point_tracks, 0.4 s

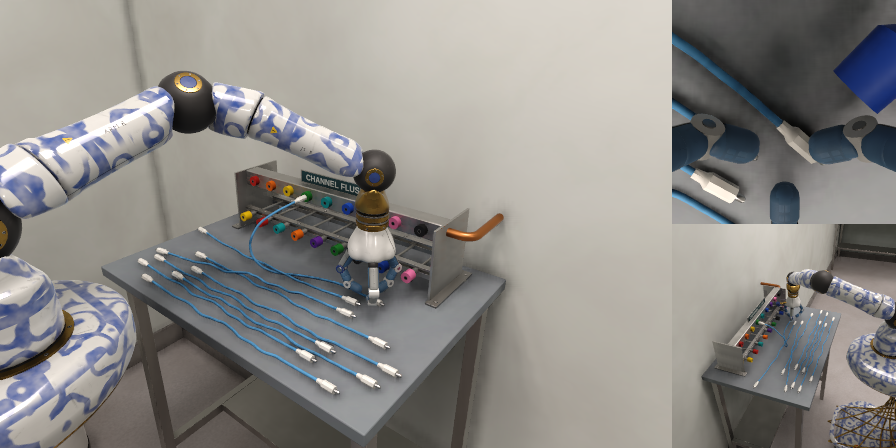R 65 138 892, 0 91 41, 88 20 -43, 32, tips 0 -24 133, 21 12 132, -21 12 132. Base. Camera 511, 0 -91 -41
0: (370.6, 238.7, 0.843)
1: (356.3, 290.6, 0.903)
2: (380.9, 297.7, 0.881)
3: (0.000, -0.024, 0.133)
4: (0.021, 0.012, 0.132)
5: (-0.021, 0.012, 0.132)
base: (0.000, 0.000, 0.000)

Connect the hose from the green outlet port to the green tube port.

0: (369.6, 249.7, 0.851)
1: (355.7, 300.3, 0.912)
2: (380.0, 307.5, 0.890)
3: (0.000, -0.025, 0.132)
4: (0.021, 0.013, 0.132)
5: (-0.021, 0.013, 0.132)
